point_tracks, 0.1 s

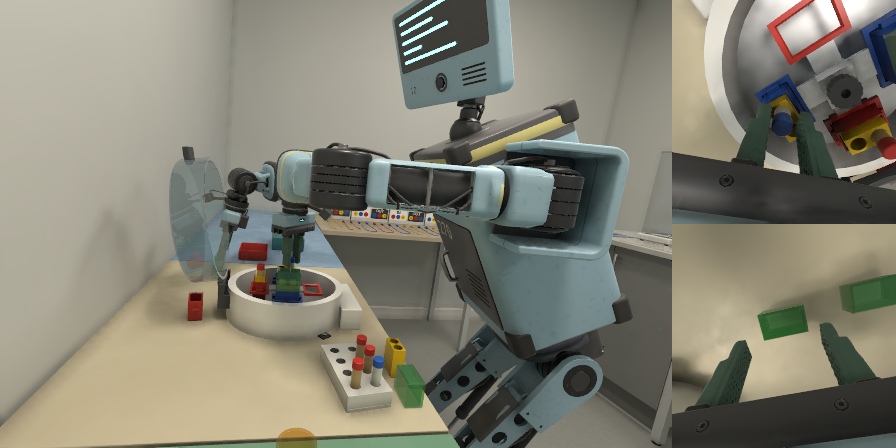R -330 74 1021, -30 95 13, -17 -18 97, 66. L -113 90 883, -10 98 19, -58 10 -81, 25. Base. Camera 366, 10 -98 -17
0: (233.5, 209.3, 1.006)
1: (220.5, 252.1, 0.980)
2: (224.7, 244.6, 1.063)
10: (294.1, 212.0, 0.861)
11: (284.5, 260.1, 0.865)
12: (296.4, 256.9, 0.902)
base: (0.000, 0.000, 0.000)

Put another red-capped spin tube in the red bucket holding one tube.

0: (233.5, 209.3, 1.006)
1: (220.5, 252.0, 0.980)
2: (224.7, 244.6, 1.063)
10: (294.8, 202.9, 0.857)
11: (285.2, 251.3, 0.862)
12: (297.1, 248.4, 0.898)
